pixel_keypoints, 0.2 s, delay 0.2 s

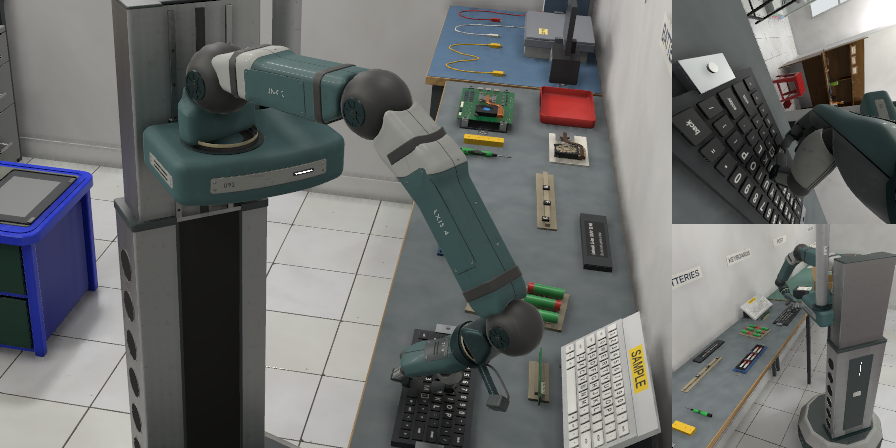R 136 247 1467, 6 54 84, -98 -13 16, 4, tips 18 33 106, 18 59 108, 6 45 65. Base. Camera 922, 4 -88 -47

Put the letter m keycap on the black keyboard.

R589699503594750503581747503t500502499i500496498m500500500 B500500500
